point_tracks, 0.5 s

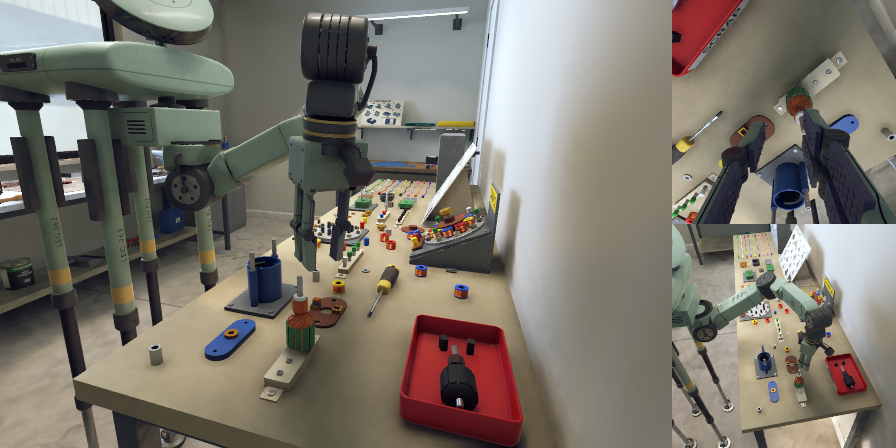R -20 34 498, -8 92 37, -87 12 -48, 35. Base. Camera 331, 1 -96 -26
0: (326.6, 160.6, 0.453)
1: (338.0, 245.0, 0.511)
2: (302.0, 251.2, 0.485)
base: (0.000, 0.000, 0.000)

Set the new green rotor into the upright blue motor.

0: (297.7, 170.0, 0.475)
1: (318.8, 256.5, 0.510)
2: (278.8, 257.8, 0.504)
